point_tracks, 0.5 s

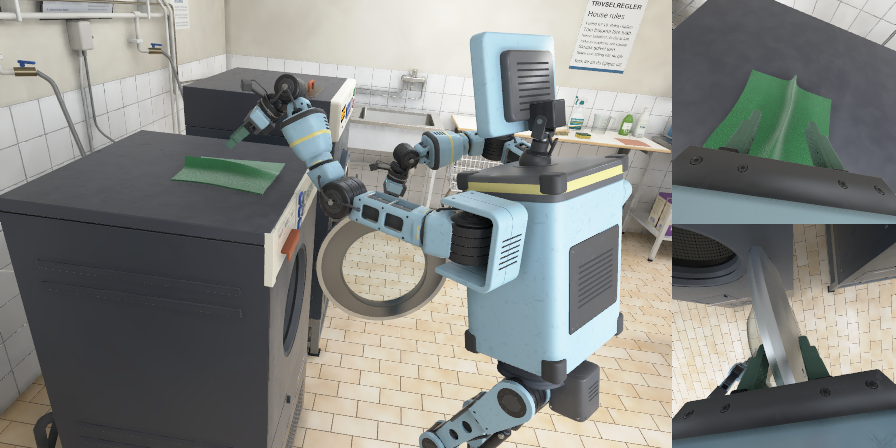R 156 -45 1542, -35 85 41, 6 -41 91, 40. L -277 -226 1208, -77 57 27, -2 -45 89, 60. Camera 1641, 8 -90 -44
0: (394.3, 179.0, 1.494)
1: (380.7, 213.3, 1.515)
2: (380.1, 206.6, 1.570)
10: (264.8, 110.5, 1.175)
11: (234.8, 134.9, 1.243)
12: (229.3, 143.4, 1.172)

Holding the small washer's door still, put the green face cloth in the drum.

0: (394.4, 178.7, 1.494)
1: (380.4, 210.7, 1.533)
2: (380.3, 208.5, 1.552)
10: (251.9, 130.2, 1.201)
11: (227.3, 156.9, 1.274)
12: (221.7, 166.5, 1.203)
